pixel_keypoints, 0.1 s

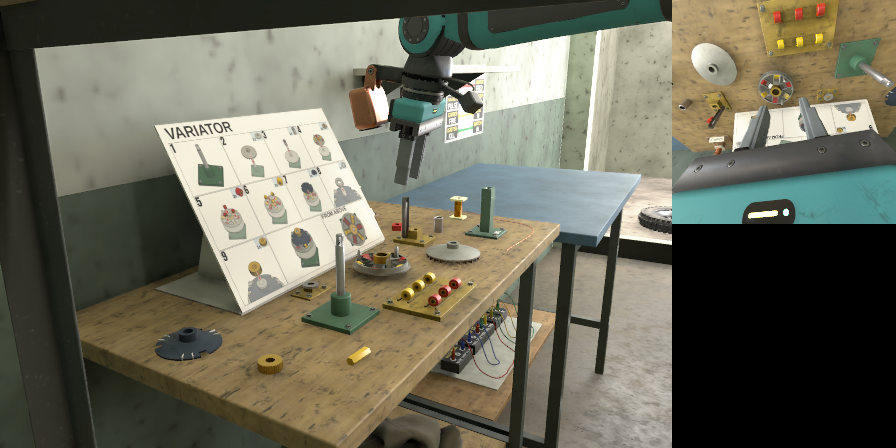R 116 -82 891, -13 92 37, -47 27 -84, 42. Camera 344, -2 -97 -26

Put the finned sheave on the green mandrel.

R607347549598442551580453559
